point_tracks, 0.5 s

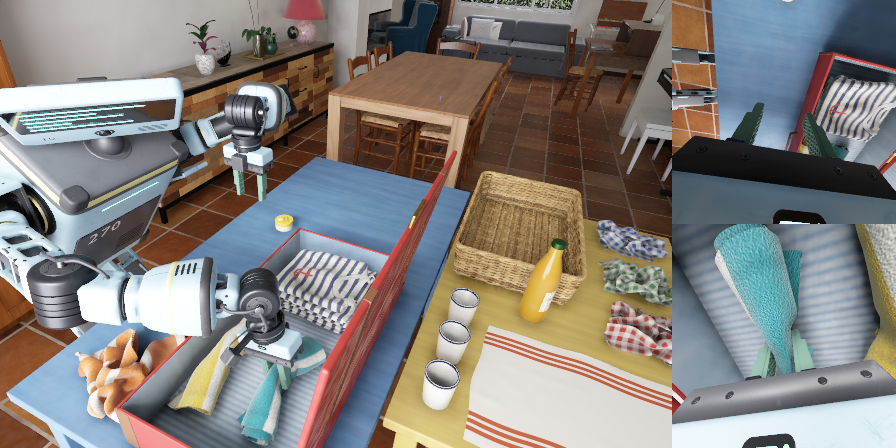R -111 303 814, 10 87 47, -90 -12 42, 22. L -212 -79 1049, -3 84 54, 90 26 -35, 55. Base. Camera 740, 4 -84 -54
0: (267.2, 332.0, 0.757)
1: (287.2, 381.2, 0.805)
2: (269.3, 375.2, 0.823)
10: (246.6, 146.6, 0.984)
11: (263.0, 194.9, 1.036)
12: (238.3, 187.9, 1.062)
base: (0.000, 0.000, 0.000)

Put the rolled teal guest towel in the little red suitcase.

0: (253.4, 331.5, 0.773)
1: (267.1, 377.7, 0.829)
2: (252.1, 371.4, 0.842)
10: (246.5, 146.5, 0.984)
11: (262.9, 194.9, 1.036)
12: (238.3, 187.9, 1.062)
